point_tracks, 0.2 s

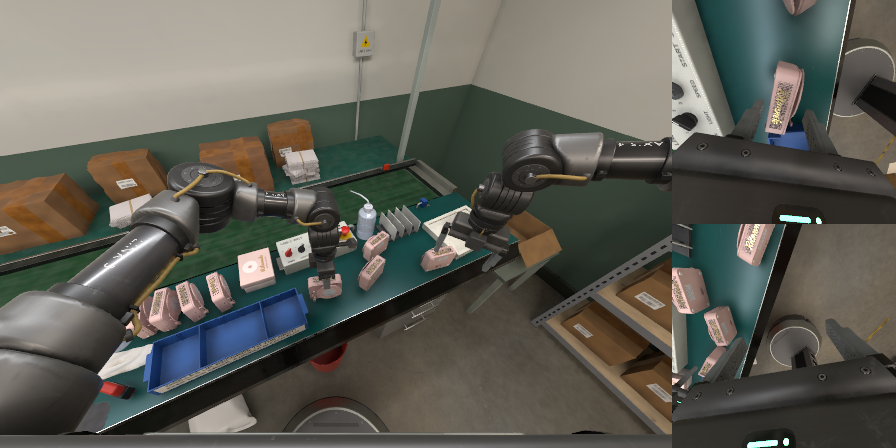R 330 85 591, 0 70 72, 86 37 -36, 110. L -33 168 715, 0 70 71, 15 71 -69, 56. Base. Head 0 46. Camera 745, 0 -70 -72
0: (481.8, 223.5, 0.505)
1: (435.2, 245.1, 0.614)
2: (487.4, 266.1, 0.567)
10: (323.4, 252.9, 0.630)
11: (326.1, 286.4, 0.689)
12: (323.4, 265.7, 0.742)
base: (0.000, 0.000, 0.000)
head: (-0.001, 0.800)

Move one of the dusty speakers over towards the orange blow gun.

0: (481.7, 223.5, 0.505)
1: (435.2, 245.1, 0.614)
2: (487.3, 266.0, 0.567)
10: (323.7, 256.9, 0.643)
11: (326.3, 289.3, 0.703)
12: (323.7, 268.8, 0.755)
